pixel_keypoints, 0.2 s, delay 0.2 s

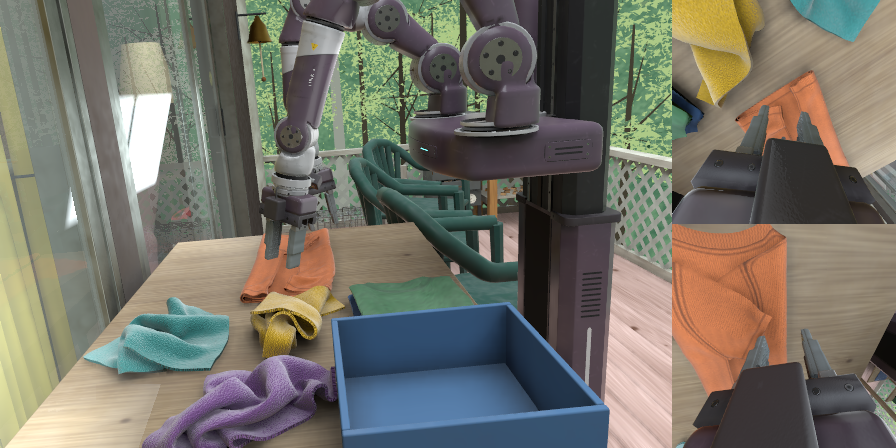R -32 -6 1236, 24 93 26, 94 -29 16, 48. L -98 59 947, -14 95 28, -79 -28 55, 42. Base. Camera 373, -8 -96 -26

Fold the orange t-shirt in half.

R471404486467484481493474491 L467454497446536505465557494 B500500500
